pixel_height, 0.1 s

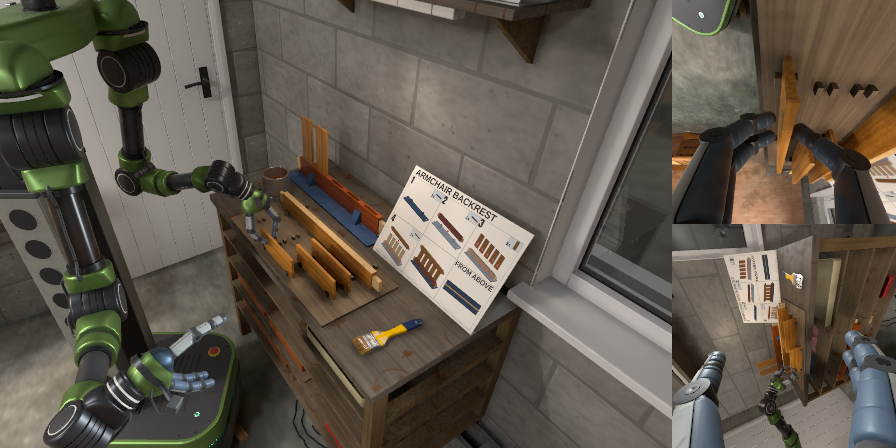R -237 683 534, 65 35 67, -29 93 -21, 126, tips 0 -75 146, 12 74 147, -12 74 147. L -210 830 1082, 31 88 -35, 83 -7 56, 18, tips 0 18 146, 12 -17 147, -12 -16 147. Base. Camera 901, 0 59 81, 100 0 0

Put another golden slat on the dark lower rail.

R210350218500500500500t500500500i500500500m500500500 L267236071500500500492t500495500i500505500m500505500 B500500500
